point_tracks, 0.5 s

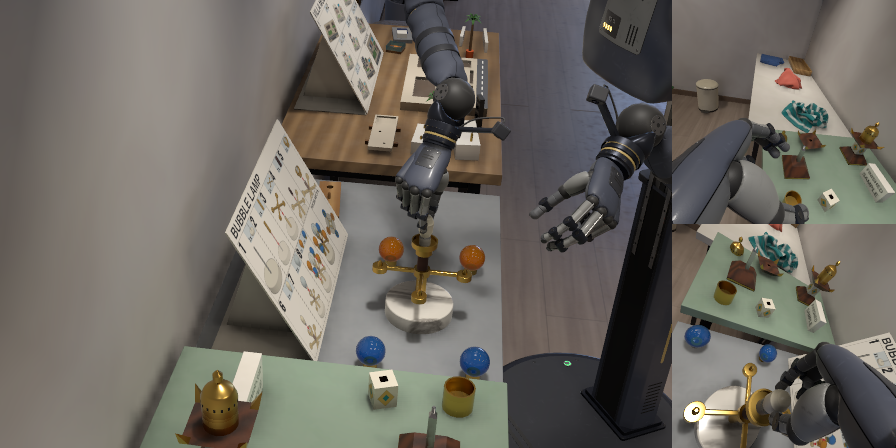R 160 -4 1588, -2 84 54, -54 45 -71, 11, tips 12 27 125, 19 63 126, 6 44 69, -10 41 62, -22 40 55. L 310 3 1323, -79 55 27, -6 -51 86, 64, tips 15 -7 125, 24 -86 125, 6 -86 125, -10 -40 66, -21 -39 60. Camera 1864, 2 -84 -54
0: (430.0, 161.4, 1.523)
1: (429.0, 216.7, 1.599)
2: (420.8, 224.6, 1.577)
3: (0.012, 0.027, 0.125)
4: (0.019, 0.063, 0.126)
5: (0.006, 0.044, 0.069)
6: (-0.010, 0.041, 0.062)
7: (-0.022, 0.040, 0.055)
10: (615.0, 178.7, 1.291)
11: (537.1, 210.7, 1.360)
12: (552.0, 239.6, 1.287)
13: (0.015, -0.007, 0.125)
14: (0.024, -0.086, 0.125)
15: (0.006, -0.086, 0.125)
16: (-0.010, -0.040, 0.066)
17: (-0.021, -0.039, 0.060)

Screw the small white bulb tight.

0: (430.6, 161.3, 1.523)
1: (430.4, 215.7, 1.602)
2: (420.5, 225.4, 1.575)
3: (0.013, 0.023, 0.125)
4: (0.017, 0.068, 0.126)
5: (0.006, 0.044, 0.068)
6: (-0.010, 0.041, 0.061)
10: (615.2, 178.6, 1.291)
11: (537.3, 210.6, 1.359)
12: (552.3, 239.4, 1.287)
13: (0.015, -0.007, 0.124)
16: (-0.010, -0.040, 0.065)
17: (-0.022, -0.040, 0.060)
